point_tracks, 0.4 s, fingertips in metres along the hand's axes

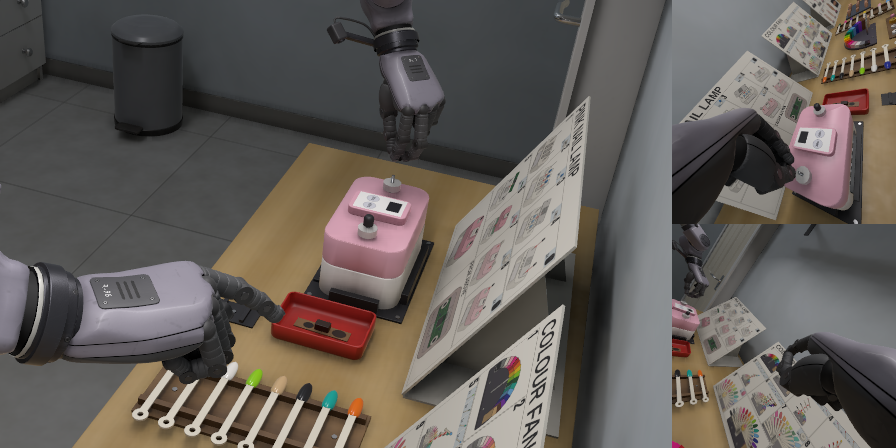R -97 109 690, 35 67 66, 84 -54 10, 0, tips 32 78 95, 26 110 122, 5 41 64, -11 37 59, -27 36 54. L 87 -107 1301, -10 84 53, -47 -51 73, 4, tips 15 -37 124, 21 -53 125, 5 -59 125, -12 -43 56, -28 -40 51. Base. Camera 759, 10 -84 -53
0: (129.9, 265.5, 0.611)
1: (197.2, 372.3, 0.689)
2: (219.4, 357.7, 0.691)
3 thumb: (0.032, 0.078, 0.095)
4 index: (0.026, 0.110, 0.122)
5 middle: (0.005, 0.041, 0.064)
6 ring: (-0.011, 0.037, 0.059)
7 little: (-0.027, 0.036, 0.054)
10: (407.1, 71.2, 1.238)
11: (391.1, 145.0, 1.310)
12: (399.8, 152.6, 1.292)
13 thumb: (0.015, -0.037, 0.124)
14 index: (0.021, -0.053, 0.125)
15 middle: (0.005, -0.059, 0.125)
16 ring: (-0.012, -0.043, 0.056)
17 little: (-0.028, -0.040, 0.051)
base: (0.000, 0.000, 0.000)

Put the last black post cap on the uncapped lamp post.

3 thumb: (0.032, 0.079, 0.095)
4 index: (0.027, 0.110, 0.122)
6 ring: (-0.011, 0.037, 0.058)
10: (403.9, 76.7, 1.241)
11: (388.8, 150.8, 1.312)
12: (395.9, 157.0, 1.297)
13 thumb: (0.016, -0.047, 0.120)
14 index: (0.021, -0.049, 0.124)
15 middle: (0.005, -0.053, 0.123)
16 ring: (-0.012, -0.042, 0.056)
17 little: (-0.027, -0.040, 0.051)
